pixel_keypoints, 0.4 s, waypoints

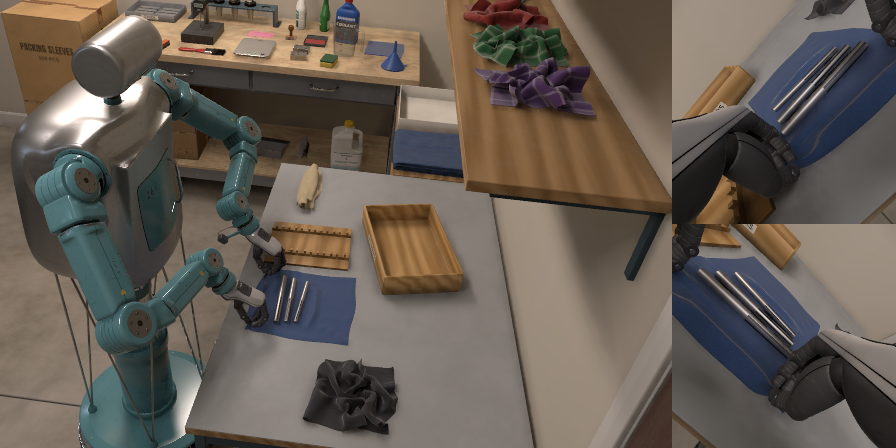R -221 251 1567, -5 80 59, 100 8 -1, 1, tips 16 38 122, 21 53 123, 4 55 123. L -194 134 1729, -5 80 59, -98 -16 13, 2, tips 17 -38 121, 21 -53 123, 4 -56 123. Base. Camera 1960, 6 -80 -59

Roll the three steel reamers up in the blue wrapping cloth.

R415591500410641500421642500t500496502i500500502m500500501 L433519500428566500438569500t499504502i500500502m500500501 B500500500
